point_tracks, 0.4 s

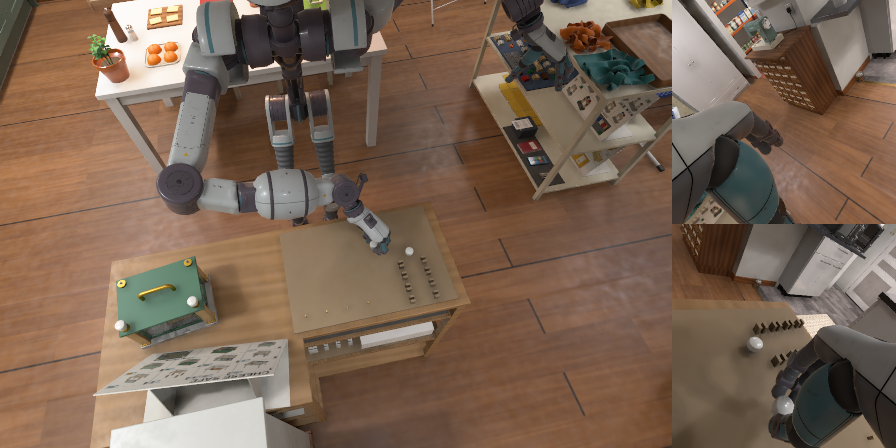R 126 65 1290, 3 52 86, 74 56 -36, 18, tips 22 38 153, 34 77 155, 9 77 155. L 605 -436 1172, 5 51 86, -96 -21 18, 119, tips 22 14 152, 30 -130 154, 6 -130 154. Base. Camera 1210, -4 -52 -86
0: (374.8, 224.0, 1.187)
1: (368.2, 239.1, 1.297)
2: (377.2, 245.7, 1.283)
3: (0.022, 0.038, 0.153)
4: (0.034, 0.077, 0.155)
5: (0.009, 0.077, 0.155)
10: (550.7, 44.1, 1.069)
11: (509.8, 76.8, 1.185)
12: (557.9, 83.3, 1.160)
13: (0.022, 0.014, 0.152)
14: (0.030, -0.130, 0.154)
15: (0.006, -0.130, 0.154)
base: (0.000, 0.000, 0.000)

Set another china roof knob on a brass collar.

0: (338.0, 227.1, 1.152)
1: (335.9, 243.9, 1.258)
2: (342.0, 247.2, 1.251)
3: (0.023, 0.052, 0.149)
4: (0.033, 0.070, 0.153)
5: (0.009, 0.070, 0.152)
10: (550.3, 44.0, 1.068)
11: (509.5, 76.7, 1.184)
12: (557.6, 83.1, 1.159)
